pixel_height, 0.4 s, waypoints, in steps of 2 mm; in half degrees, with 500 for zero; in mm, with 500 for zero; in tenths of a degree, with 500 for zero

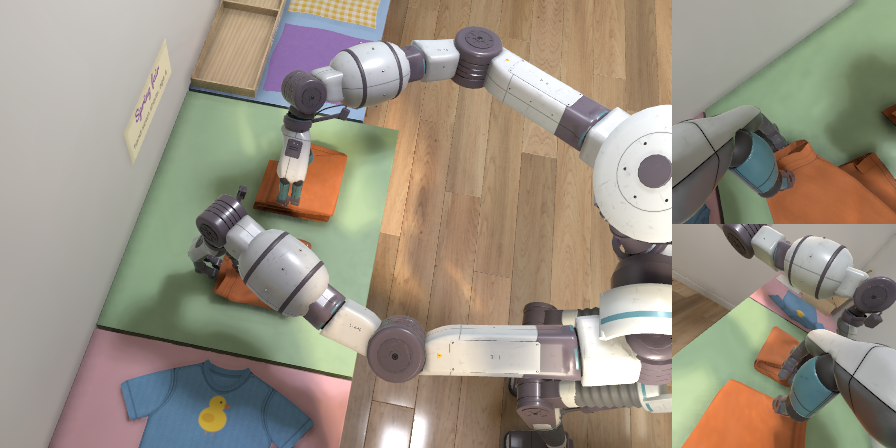R -7 1514 1012, 0 100 0, -28 0 -96, 29, tips 21 33 154, 30 83 154, 6 83 155. L -158 1586 836, 44 90 -8, 88 -44 -16, 25, tips 21 -35 153, 30 -81 154, 6 -81 154. Base. Camera 2389, 5 85 52, 100 -6 0

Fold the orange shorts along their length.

R295189437500500500501t500500500i500500500m500500500 L219264403506500532506t500503500i500496500m500496500 B500500500
